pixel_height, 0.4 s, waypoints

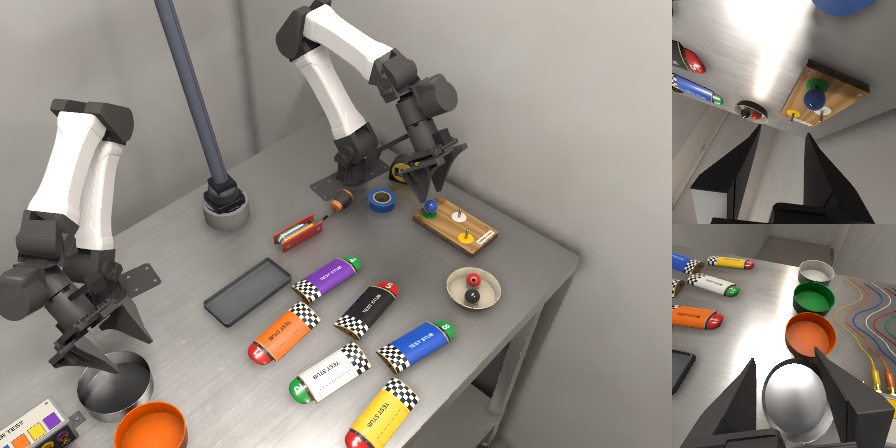R -332 832 561, 64 61 -47, -42 -23 -88, 75. L 190 840 955, 41 76 -51, 65 15 75, 57. Camera 942, 0 70 72, 100 0 0

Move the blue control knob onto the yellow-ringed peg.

L419184088518471519500
